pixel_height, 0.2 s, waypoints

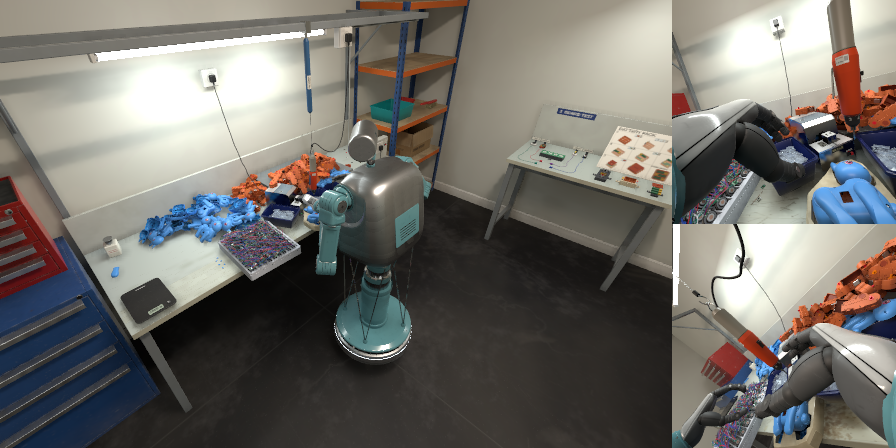R 17 901 1650, -70 0 -72, -72 -1 70, 88, tips 15 -5 125, 21 98 125, 4 99 125. L -159 938 1484, -20 71 68, 82 50 -29, 50, tips 15 -14 125, 21 -80 125, 4 -79 125. Base. Camera 1110, 0 59 81, 100 1 0

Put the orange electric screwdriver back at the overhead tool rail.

R336179228500500500501t501500500i500501501m500500500 L307203171500500500499t500500499i500500500m500500500 B500500500
